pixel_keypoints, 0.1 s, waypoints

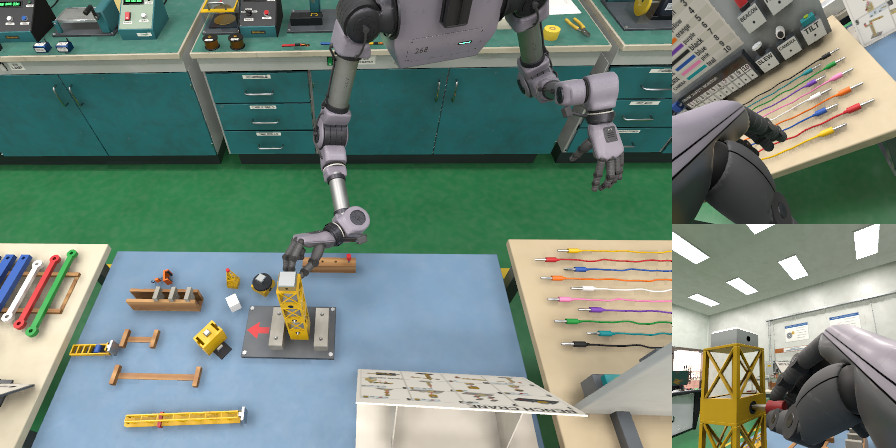R -100 124 1013, -41 89 -19, -74 -44 -51, 6, tips 15 36 124, 21 58 125, 5 56 126, -12 43 56, -28 40 51. L 692 -144 1138, 4 62 79, -24 -76 61, 96, tips 15 12 123, 26 -105 124, 5 -106 125, -16 -106 122, -40 -102 103. Base. Camera 1802, -4 -62 -79

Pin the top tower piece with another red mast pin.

R479515490462583488456578492t501513496i499494498m500492496r500499501l500500500 L767371500t500500500m500500500 B500500500
